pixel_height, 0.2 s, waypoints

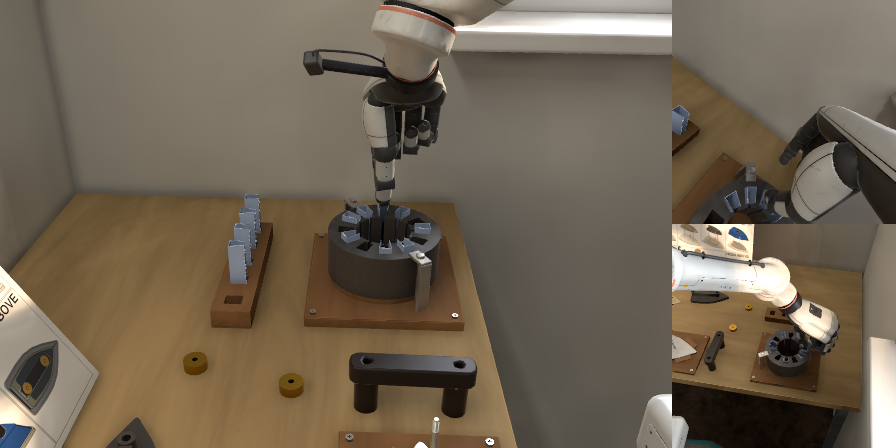R 70 402 861, 1 100 1, 0 -1 100, 25, tips 22 35 177, 22 99 178, 9 62 102, -14 57 92, -30 56 82. Base. Camera 518, 0 48 88, 100 -1 0

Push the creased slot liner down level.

R381184110501500500499t500500500i500499500m500500502r500500502l500500501 B500500500
